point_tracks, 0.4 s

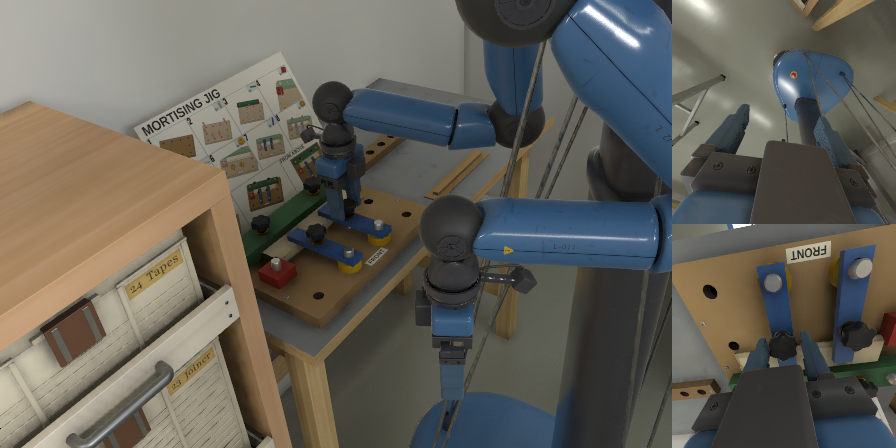R 19 -36 1277, 11 81 58, -58 52 -62, 46. L 157 184 869, 11 81 58, 14 -59 79, 94. Base. Camera 1596, -11 -81 -58
0: (338.4, 152.1, 1.208)
1: (354.1, 196.7, 1.298)
2: (335.0, 213.5, 1.257)
10: (451.0, 293.4, 0.799)
11: (451.1, 328.9, 0.915)
12: (451.4, 393.2, 0.824)
base: (0.000, 0.000, 0.000)

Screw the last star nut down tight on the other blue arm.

0: (338.1, 151.9, 1.207)
1: (349.3, 198.2, 1.294)
2: (339.9, 211.2, 1.260)
10: (450.9, 293.5, 0.799)
11: (451.1, 328.9, 0.915)
12: (451.3, 393.2, 0.824)
